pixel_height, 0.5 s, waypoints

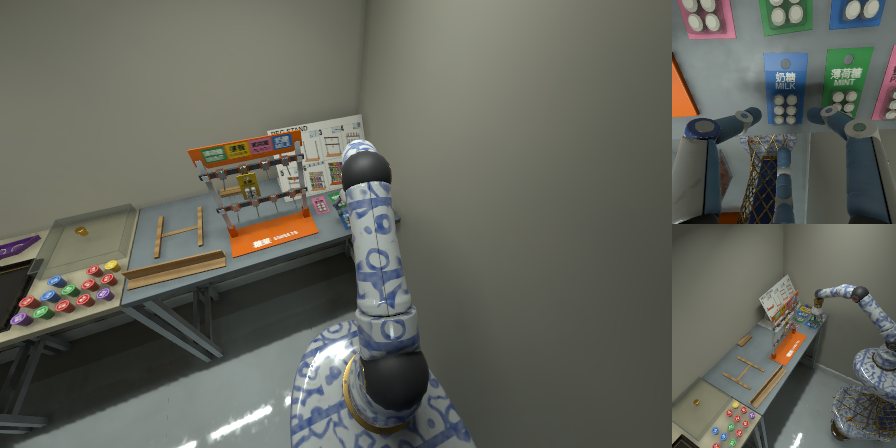R 57 683 660, -1 100 0, 98 1 -21, 59, tips 0 -37 146, 33 19 147, -33 19 146. Base. Head -22 48. Camera 739, 0 74 67, 100 0 0

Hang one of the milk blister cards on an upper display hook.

R350220021501501499499t500500500i500500500m500500500
